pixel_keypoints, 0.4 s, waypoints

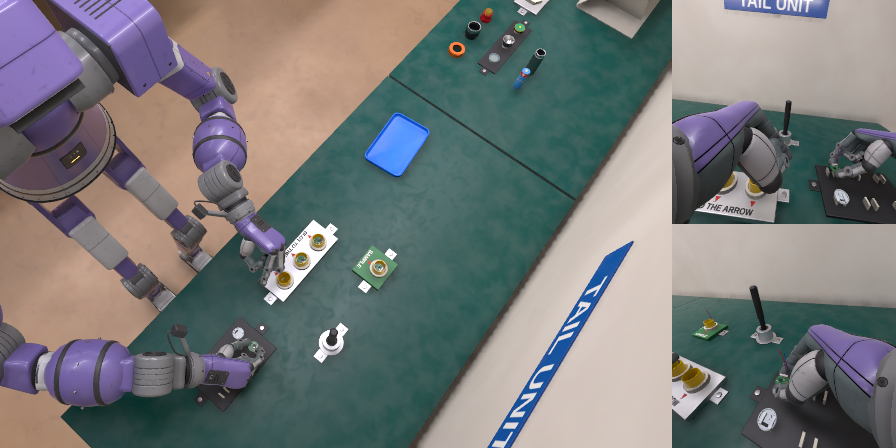R -178 261 1057, 28 -23 93, 87 46 -15, 6, tips 15 32 124, 15 62 125, 7 44 66, -10 41 58. L -152 117 1044, -5 92 39, -94 -18 30, 0, tips 21 -44 81, 18 -48 125, 6 -43 75, -10 -40 66. Base. Camera 1128, 5 -37 -93

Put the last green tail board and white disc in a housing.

R370699513397658511404665512t501509497i501491497m500501498r500500500 L427503500t500500500i500499500m500501500r500500500 B500500500
